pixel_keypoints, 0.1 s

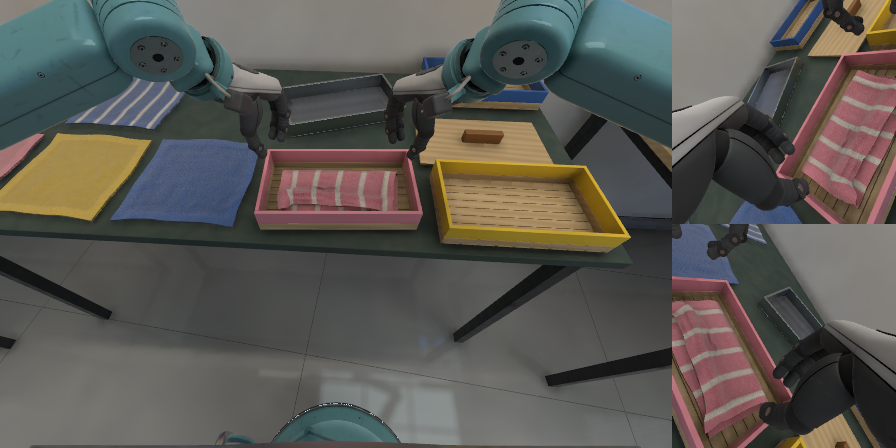R 110 -130 456, -1 57 82, -44 -74 52, 30, tips 15 24 124, 21 69 126, 4 69 125. L -107 -133 457, 0 58 82, -44 73 -52, 30, tips 15 -24 124, 21 -69 125, 4 -69 125. Base. Head 0 55. Camera 468, 0 -57 -82

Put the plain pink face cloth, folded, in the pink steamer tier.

R587257490575390488559359497t500500500i500500500m500500500 L413256491424388491440359494t500500500i500500500m500500500
